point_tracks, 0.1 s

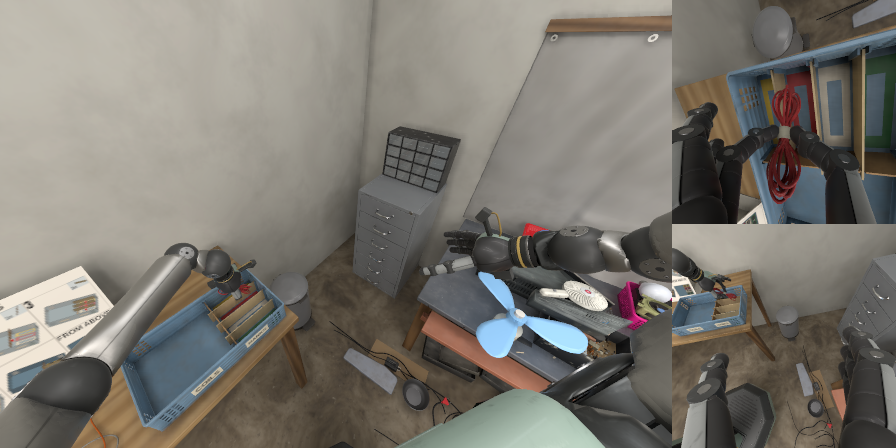R 257 76 547, -59 15 79, 70 -39 59, 126, tips 0 -75 145, 23 74 147, 0 74 147, -23 74 147. L -358 229 802, -14 52 84, 53 75 -38, 9, tips 0 15 145, 23 -80 144, 0 -12 146, -23 -79 144. Base. Camera 815, 0 -77 -64
0: (497.3, 251.8, 0.452)
1: (426.3, 269.6, 0.504)
2: (451.9, 241.1, 0.591)
3: (0.000, -0.075, 0.145)
4: (0.023, 0.074, 0.147)
5: (0.000, 0.074, 0.147)
6: (-0.023, 0.074, 0.147)
10: (225.8, 276.2, 0.701)
11: (236.4, 290.6, 0.796)
12: (233.4, 283.5, 0.808)
13: (0.000, 0.015, 0.145)
14: (0.023, -0.080, 0.144)
15: (0.000, -0.012, 0.146)
16: (-0.023, -0.079, 0.144)
base: (0.000, 0.000, 0.000)

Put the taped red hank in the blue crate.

0: (497.1, 251.9, 0.452)
1: (426.2, 269.6, 0.504)
2: (451.8, 241.0, 0.591)
10: (228.2, 280.8, 0.716)
11: (238.0, 293.1, 0.814)
12: (236.0, 288.4, 0.821)
13: (0.000, 0.009, 0.142)
15: (0.000, -0.004, 0.143)
16: (-0.023, -0.080, 0.144)
